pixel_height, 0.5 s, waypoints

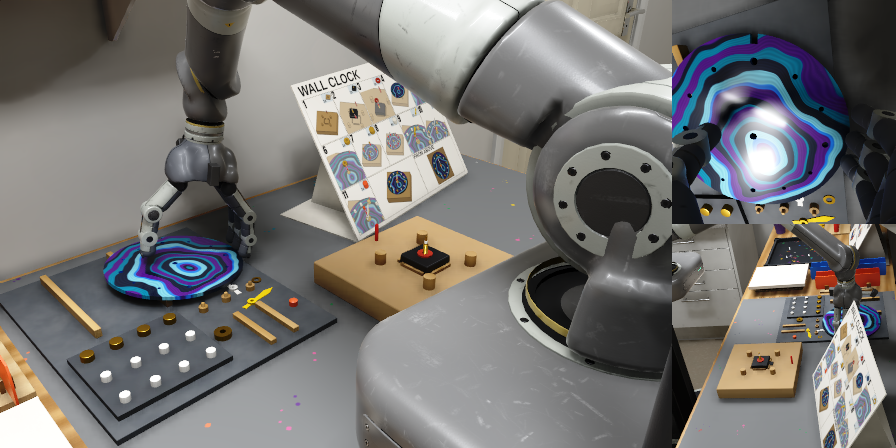R -237 482 911, -16 98 -9, 86 19 47, 130, tips 0 -77 176, 30 75 178, 0 76 178, -30 76 178. Base. Camera 529, 0 44 90, 100 1 0

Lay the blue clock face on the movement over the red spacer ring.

R175243047500485501499t500500500i500500500m500499500r500499500 B500500500
